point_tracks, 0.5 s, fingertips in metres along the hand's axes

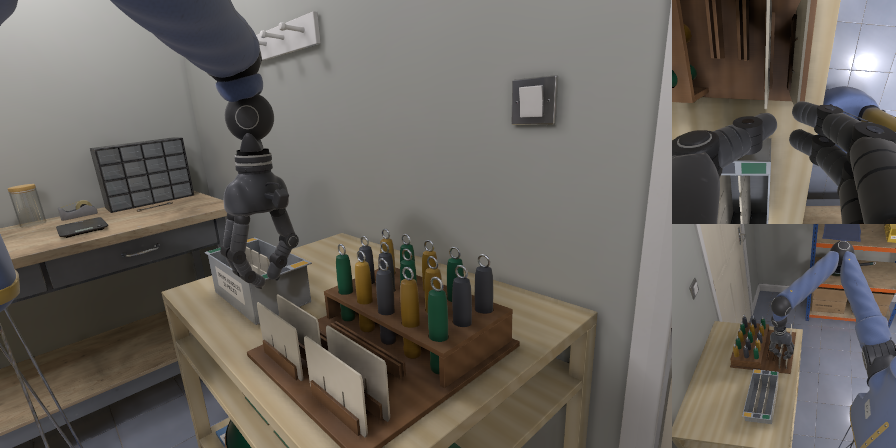R -127 83 731, 4 96 26, -80 19 -57, 13, tips 0 -19 177, 15 17 178, -15 17 178. Base. Camera 432, -10 -95 -28
0: (256.7, 203.9, 0.700)
1: (271.1, 268.1, 0.740)
2: (254.2, 272.9, 0.721)
3 thumb: (0.000, -0.019, 0.177)
4 index: (0.015, 0.017, 0.178)
5 middle: (-0.015, 0.017, 0.178)
base: (0.000, 0.000, 0.000)

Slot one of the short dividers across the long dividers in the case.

0: (260.9, 213.1, 0.666)
1: (276.1, 280.3, 0.705)
2: (258.3, 285.6, 0.686)
3 thumb: (0.000, -0.018, 0.177)
